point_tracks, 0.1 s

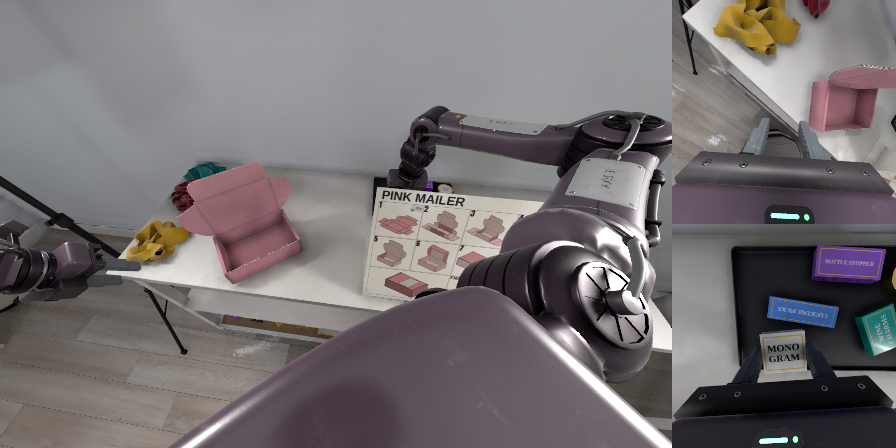R 213 -89 760, 1 45 89, 100 3 -2, 57. L -454 106 480, 20 24 95, 81 -59 -2, 41. Base. Head -33 53. Camera 612, 0 -61 -80
0: (407.9, 174.0, 0.653)
1: (386.5, 196.5, 0.761)
2: (409.3, 197.1, 0.759)
10: (42.1, 270.4, 0.365)
11: (134.0, 264.0, 0.479)
12: (111.8, 280.6, 0.480)
base: (0.000, 0.000, 0.000)
head: (-0.571, 0.918)

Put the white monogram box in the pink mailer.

0: (389.2, 165.1, 0.650)
1: (372.1, 191.4, 0.753)
2: (390.6, 189.2, 0.758)
10: (42.7, 269.9, 0.367)
11: (134.1, 263.7, 0.481)
12: (112.0, 280.2, 0.482)
head: (-0.569, 0.918)
